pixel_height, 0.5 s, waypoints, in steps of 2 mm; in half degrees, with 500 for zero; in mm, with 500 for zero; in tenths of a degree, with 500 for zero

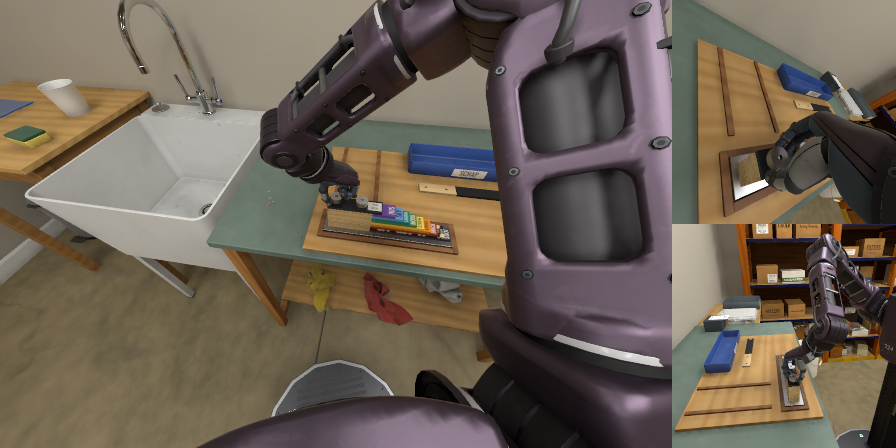R 3 346 345, 0 100 0, 84 0 55, 29, tips 13 19 104, 20 60 106, 5 60 105, -8 34 56, -18 33 50. Base. Camera 1304, 0 78 62, 100 0 0

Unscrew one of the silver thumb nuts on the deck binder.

R335197479500520500502t500498500i500500500m500501500r500500499l500500500 B500500500
